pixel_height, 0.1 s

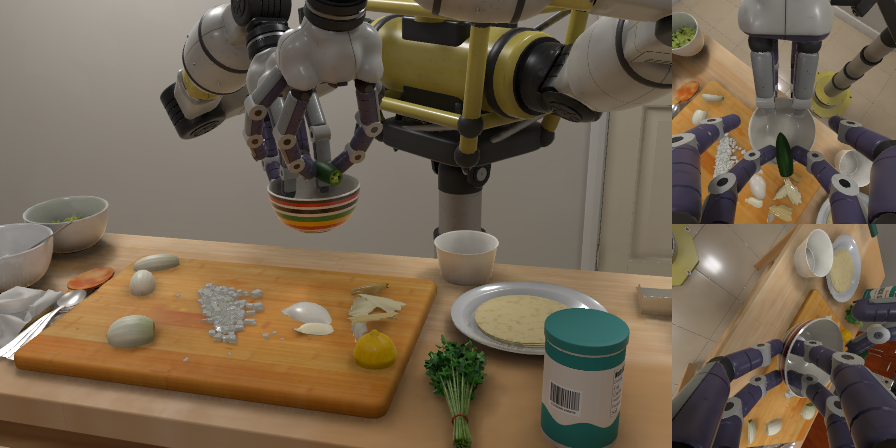R -75 414 1282, 19 84 -51, 29 -54 -79, 2, tips 30 -13 234, 29 15 234, -29 13 234, -29 -14 234. L -43 336 1203, -15 91 40, 93 0 36, 146, tips 29 86 235, 29 -85 235, -29 -24 236, -29 24 236. Camera 558, -2 36 93, 100 4 0

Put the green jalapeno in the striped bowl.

R302182145499500500498t499520490i501470485m501476489r501525488 L311159199500500500501t500500500i500500500m500511496r500489496
